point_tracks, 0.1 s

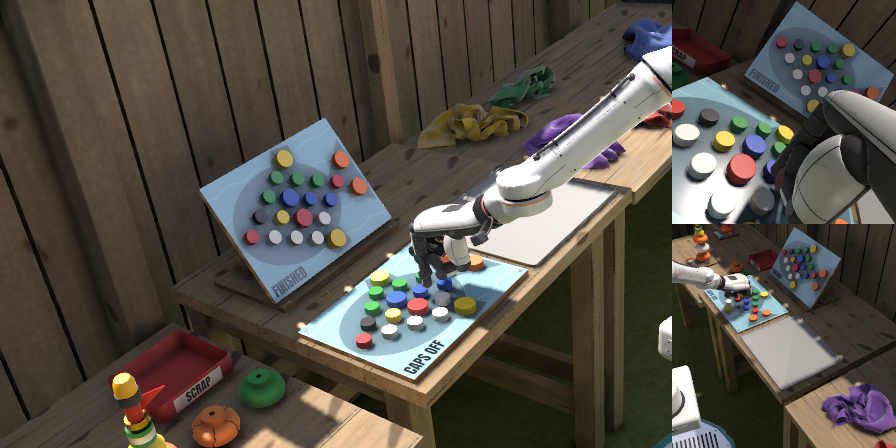R 180 107 1619, -10 82 56, -79 -41 46, 0, tips 30 62 114, 25 66 176, 9 62 105, -14 57 94, -31 55 85. Base. Camera 1764, -16 -87 -47
0: (437.9, 227.5, 1.552)
1: (431.8, 280.3, 1.614)
2: (423.2, 275.8, 1.623)
3: (0.030, 0.062, 0.114)
4: (0.025, 0.066, 0.176)
5: (0.009, 0.062, 0.105)
6: (-0.014, 0.057, 0.094)
7: (-0.031, 0.055, 0.085)
base: (0.000, 0.000, 0.000)

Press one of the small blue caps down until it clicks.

0: (430.3, 228.7, 1.567)
1: (424.1, 280.8, 1.630)
2: (415.6, 276.3, 1.639)
4: (0.025, 0.069, 0.177)
5: (0.009, 0.062, 0.106)
6: (-0.014, 0.058, 0.094)
